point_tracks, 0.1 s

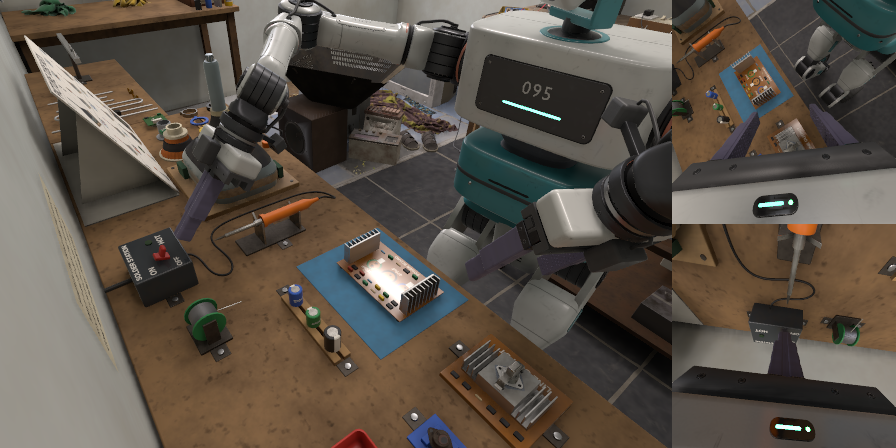R -246 12 666, -52 83 19, 59 51 -63, 0. L 221 53 511, -20 40 90, 97 -4 24, 94. Base. Camera 517, 0 -78 -63
0: (218.5, 167.5, 0.643)
1: (182.0, 227.5, 0.672)
2: (186.3, 233.9, 0.660)
10: (583.5, 228.3, 0.403)
11: (550.5, 262.4, 0.524)
12: (471.2, 268.1, 0.498)
base: (0.000, 0.000, 0.000)

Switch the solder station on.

0: (206.3, 174.2, 0.636)
1: (169.4, 234.4, 0.665)
2: (173.6, 241.1, 0.652)
10: (618.9, 253.6, 0.396)
11: (564.6, 270.3, 0.524)
12: (495.0, 290.9, 0.484)
